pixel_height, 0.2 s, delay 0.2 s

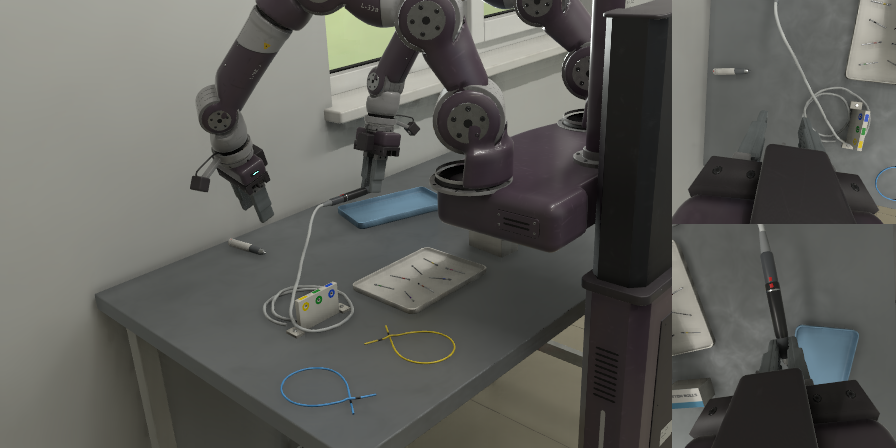R 34 547 1536, -20 96 -17, -64 0 77, 15. L -184 479 1274, 14 92 36, 64 19 -75, 45. Base. Camera 655, -3 38 92, 100 8 0

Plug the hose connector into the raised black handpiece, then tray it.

R394169114501501500485 L256206176500500500500 B500500500
